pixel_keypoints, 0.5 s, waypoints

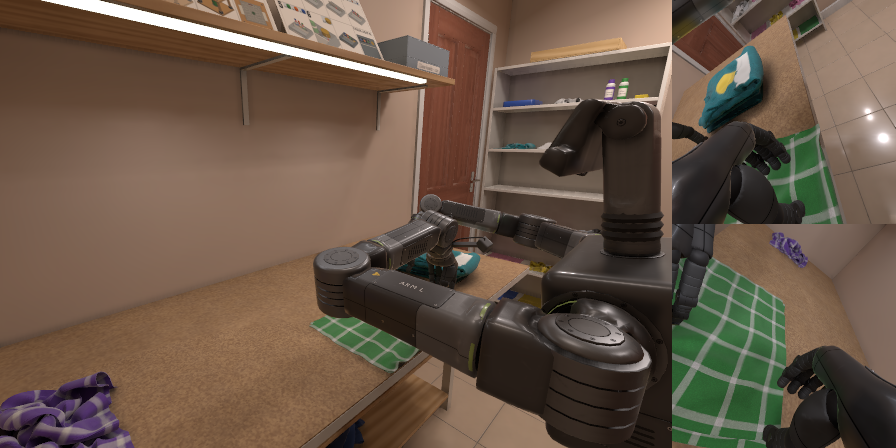R 206 144 1049, -7 98 21, -88 4 -47, 45, tips 15 17 125, 21 76 126, 4 77 125, -12 77 122, -27 79 109. L 287 189 870, -4 98 18, -49 14 -86, 44, tips 15 -17 125, 21 -76 125, 4 -77 125, -12 -77 122, -27 -79 109. Base. Camera 468, 0 -97 -24

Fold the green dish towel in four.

R565521519568572526553579509t500500500i500501500m500500500r500500500l500500500 L627545560616612561626602556t500500500i500499500m500500500r500500500l500500500 B500500500
